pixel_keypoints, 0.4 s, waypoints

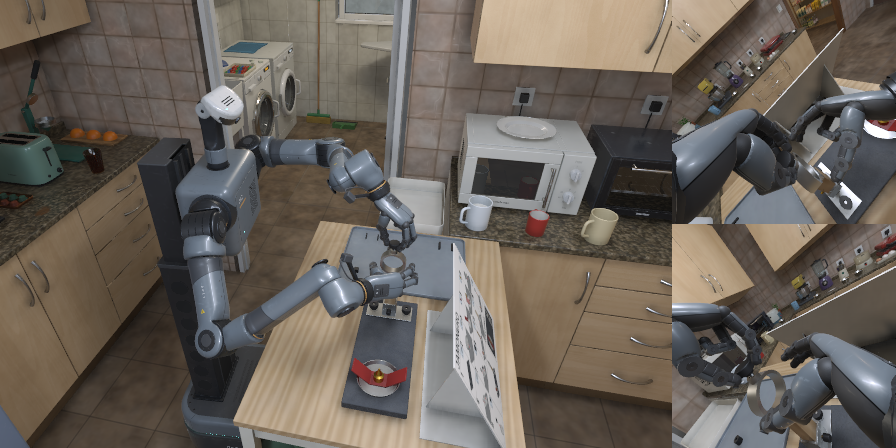R 149 117 1201, 20 -27 94, 98 12 -18, 84, tips 17 -3 124, 28 97 125, 6 98 125, -13 40 66. L 154 52 1204, 0 82 57, -89 -26 38, 22, tips 16 -27 123, 25 -65 124, 6 -66 124, -14 -42 57. Base. Camera 1005, 0 -83 -56

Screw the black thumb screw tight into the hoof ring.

R551584522537555519573562521t500503500i500498501m500497500r500500499 L560469501552525498561529502t500490497i500504498m500505498r500501501 B500500500
